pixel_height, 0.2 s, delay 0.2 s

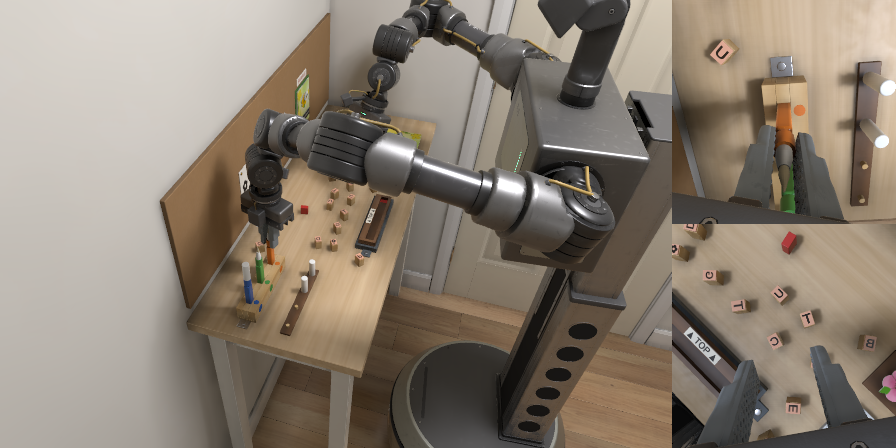R 76 769 1157, -29 93 -24, -64 0 77, 40. L -127 815 859, 0 100 0, 83 0 -56, 15. Base. Camera 923, 2 66 75, 100 -3 0

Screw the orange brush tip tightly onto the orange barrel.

R355151154 L269239107500500500515 B500500500
